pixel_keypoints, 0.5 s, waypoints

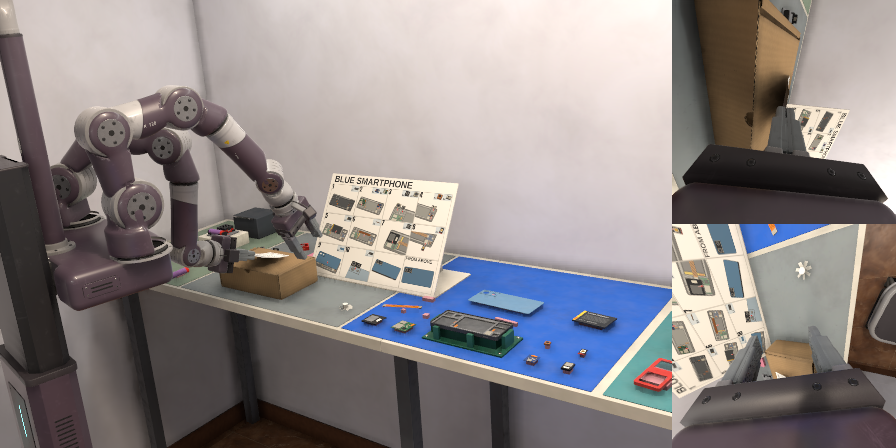R -69 49 1807, 38 71 60, -50 70 -51, 66. L -239 85 1979, 61 6 79, 12 -99 -2, 0. Base. Camera 716, -10 -96 -28

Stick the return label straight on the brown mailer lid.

R450476500480509500463546500 L377548496410540496409559496 B500501500
